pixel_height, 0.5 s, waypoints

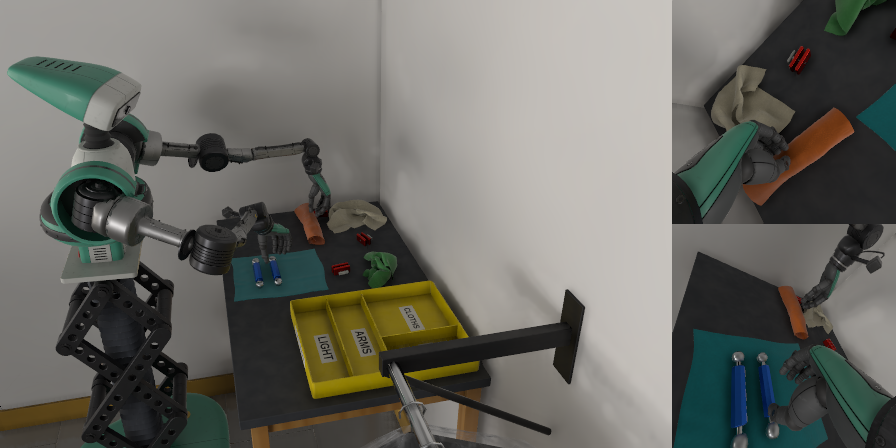R -222 988 1683, -1 100 0, 41 0 91, 45, tips 15 17 124, 21 77 125, 4 77 125, -12 77 121, -27 80 109. L -115 990 1991, -51 86 -8, -85 -52 -12, 11, tips 16 -53 121, 21 -78 126, 4 -81 125, -13 -78 122, -27 -80 109. Base. Camera 1069, -1 47 88, 100 3 0

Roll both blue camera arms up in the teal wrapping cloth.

R270254081500501500498t500503500i500500500m500500500r500499500l500497500 L309208081500500499505t499522503i500511500m500512500r500509500l499511500 B500500500
